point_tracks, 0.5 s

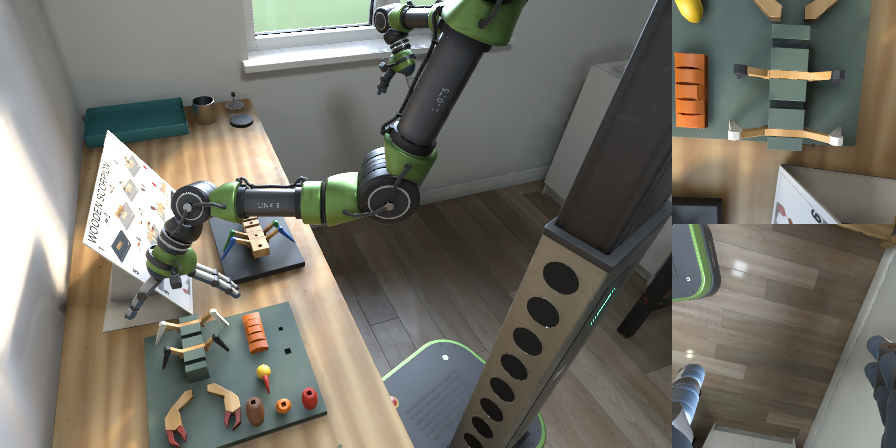R 198 -404 1450, -3 75 66, -63 -52 57, 126, tips 0 -75 146, 12 74 147, -12 74 147. L -304 168 916, 6 86 50, -95 20 -23, 126, tips 0 102 127, 12 -102 129, -12 -102 129. Base. Camera 851, 3 -75 -66
0: (401.6, 59.5, 1.371)
1: (413.7, 105.1, 1.408)
2: (381.1, 88.6, 1.492)
3: (0.000, -0.075, 0.146)
4: (0.012, 0.074, 0.147)
5: (-0.012, 0.074, 0.147)
10: (170.2, 257.3, 0.856)
11: (146.7, 315.2, 0.899)
12: (221.1, 297.8, 0.933)
13: (0.000, 0.102, 0.127)
14: (0.012, -0.102, 0.129)
15: (-0.012, -0.102, 0.129)
base: (0.000, 0.000, 0.000)

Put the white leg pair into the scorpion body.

0: (401.6, 59.5, 1.371)
1: (413.6, 105.2, 1.408)
2: (381.1, 88.6, 1.492)
10: (170.8, 260.5, 0.860)
11: (146.0, 316.6, 0.905)
12: (220.4, 302.2, 0.935)
13: (0.000, 0.103, 0.126)
14: (0.012, -0.102, 0.128)
15: (-0.012, -0.103, 0.128)
